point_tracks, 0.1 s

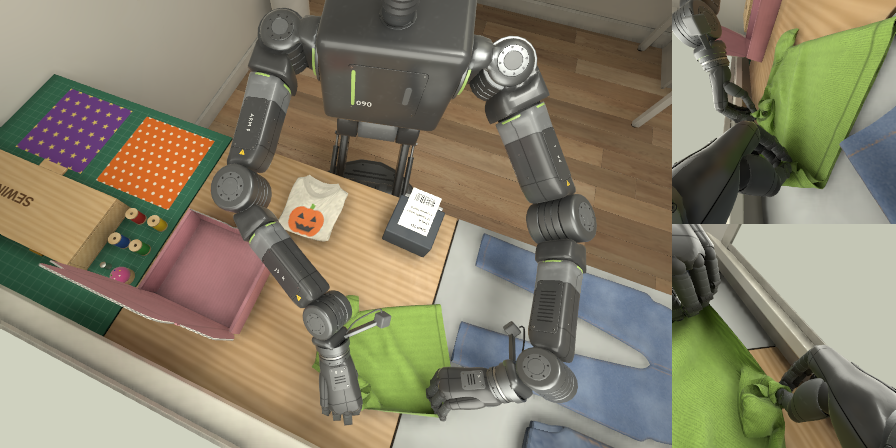R 30 368 638, 6 66 75, 17 73 -66, 0, tips 13 47 121, 16 60 126, 4 59 126, -13 51 122, -28 53 109. L 228 372 646, -12 78 61, 97 22 -9, 0, tips 16 -50 120, 19 -60 126, 4 -54 124, -12 -51 121, -28 -53 110. Base. Camera 779, -1 -37 -93
0: (347.3, 383.4, 0.548)
1: (348.1, 393.0, 0.644)
2: (350.1, 403.6, 0.631)
3: (0.013, 0.047, 0.121)
4: (0.016, 0.060, 0.126)
5: (0.004, 0.059, 0.126)
6: (-0.013, 0.051, 0.122)
7: (-0.028, 0.053, 0.109)
10: (463.6, 370.1, 0.573)
11: (446.9, 398.9, 0.645)
12: (437.5, 396.3, 0.647)
13: (0.016, -0.050, 0.120)
14: (0.019, -0.060, 0.126)
15: (0.004, -0.054, 0.124)
16: (-0.012, -0.051, 0.121)
17: (-0.028, -0.053, 0.110)
base: (0.000, 0.000, 0.000)

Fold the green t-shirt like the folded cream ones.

0: (347.4, 384.0, 0.549)
1: (348.5, 393.9, 0.645)
2: (350.4, 404.5, 0.632)
3: (0.019, 0.072, 0.107)
4: (0.020, 0.037, 0.116)
5: (0.005, 0.048, 0.120)
10: (464.1, 370.6, 0.574)
11: (447.3, 399.7, 0.646)
12: (437.9, 397.0, 0.648)
13: (0.019, -0.072, 0.107)
14: (0.020, -0.038, 0.117)
15: (0.005, -0.046, 0.120)
16: (-0.012, -0.048, 0.120)
